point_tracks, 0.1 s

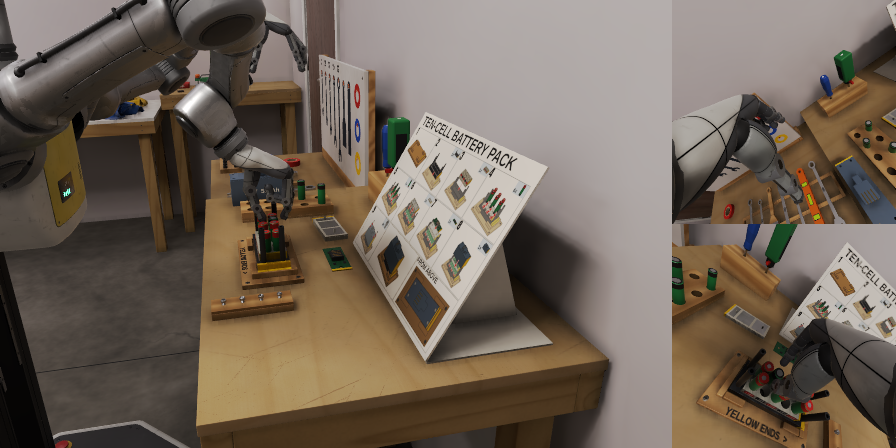R -122 -20 1041, 3 92 38, 98 -11 18, 13, tips 15 30 134, 16 72 136, 7 47 73, -11 45 66. L -148 -393 1355, 2 93 36, -98 9 -18, 104, tips 9 10 133, 25 -112 135, 6 -113 135, -11 -113 131. Base. Camera 448, -2 -93 -36
0: (266.8, 151.9, 0.995)
1: (263.3, 213.4, 1.038)
2: (280.5, 211.6, 1.044)
3: (0.015, 0.030, 0.134)
4: (0.016, 0.072, 0.136)
5: (0.007, 0.047, 0.073)
6: (-0.011, 0.045, 0.066)
10: (273.2, 15.0, 1.312)
11: (251.4, 67.3, 1.343)
12: (300.6, 65.3, 1.366)
13: (0.009, 0.010, 0.133)
14: (0.025, -0.112, 0.135)
15: (0.006, -0.113, 0.135)
16: (-0.011, -0.113, 0.131)
base: (0.000, 0.000, 0.000)

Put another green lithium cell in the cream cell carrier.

0: (267.2, 136.8, 1.002)
1: (263.5, 198.6, 1.045)
2: (280.7, 196.8, 1.052)
3: (0.016, 0.031, 0.134)
4: (0.016, 0.071, 0.136)
5: (0.007, 0.047, 0.077)
6: (-0.011, 0.044, 0.070)
10: (272.9, 14.9, 1.311)
11: (251.1, 67.2, 1.343)
12: (300.4, 65.1, 1.366)
